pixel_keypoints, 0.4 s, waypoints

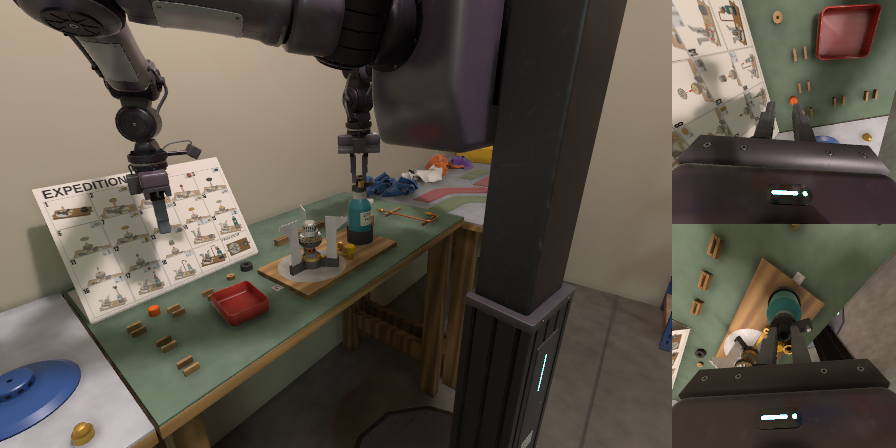R 65 -127 959, 3 93 36, 100 -1 -7, 17. L -362 3 724, 3 93 36, 52 29 -80, 22. Base. Camera 434, -4 -93 -36

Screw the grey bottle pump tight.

R522367501519431507525432495 L315417500 B500500500
